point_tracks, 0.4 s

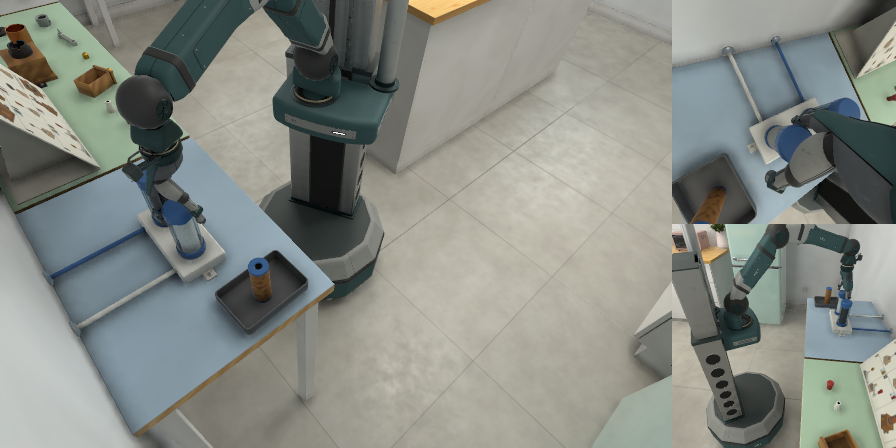R -270 -11 772, 49 72 49, -75 7 66, 95, tips 15 24 125, 24 131 110, 4 137 116. Base. Camera 1566, 6 -62 -78
0: (144.6, 166.8, 0.713)
1: (207.6, 214.7, 0.734)
2: (175.5, 219.6, 0.809)
3: (0.015, 0.024, 0.125)
4: (0.024, 0.131, 0.110)
5: (0.004, 0.137, 0.116)
base: (0.000, 0.000, 0.000)

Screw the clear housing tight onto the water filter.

0: (138.2, 180.9, 0.692)
1: (215.0, 189.0, 0.773)
2: (173.9, 224.4, 0.802)
5: (0.004, 0.138, 0.115)
